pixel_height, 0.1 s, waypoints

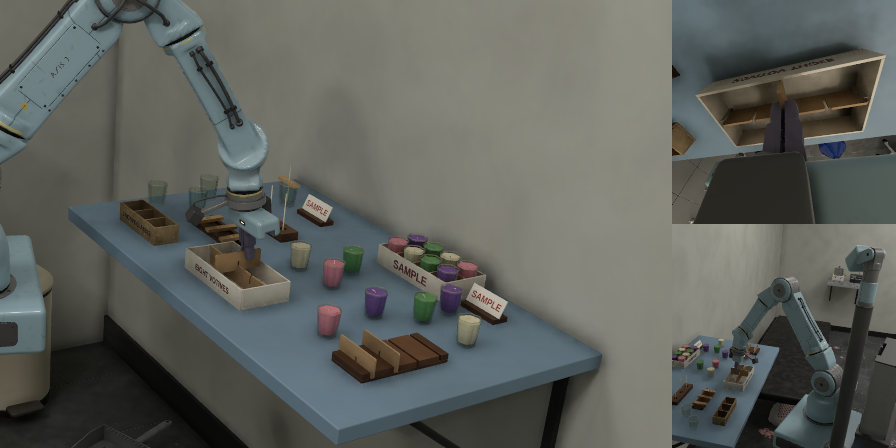R -73 745 1810, 11 99 7, 58 -1 -82, 2. Base. Camera 806, 4 35 94, 99 -11 0

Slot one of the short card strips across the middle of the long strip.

R246258045500501500498 B500500500
